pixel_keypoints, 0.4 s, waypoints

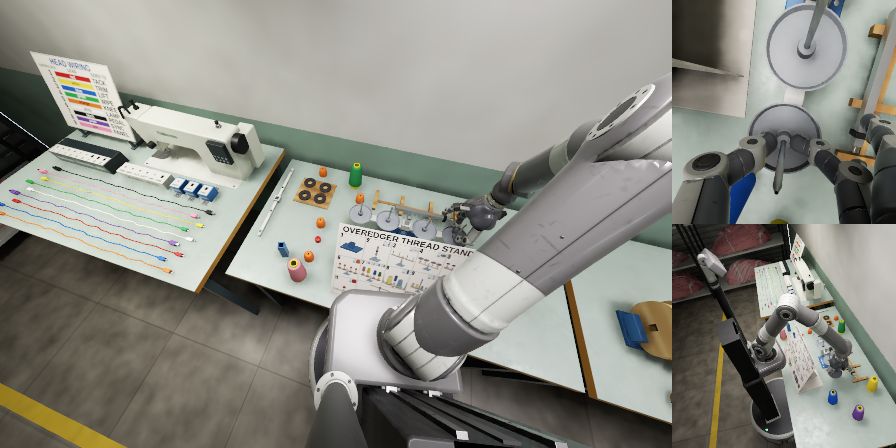R 442 35 813, -15 54 83, 13 -82 56, 13, tips 0 -20 175, 30 94 176, 0 17 177, -30 94 177. Base. Camera 1568, 0 -51 -86

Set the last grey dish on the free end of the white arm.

R642485500620517503619509496t500500500i500500500m500500500r500500500 B500500500
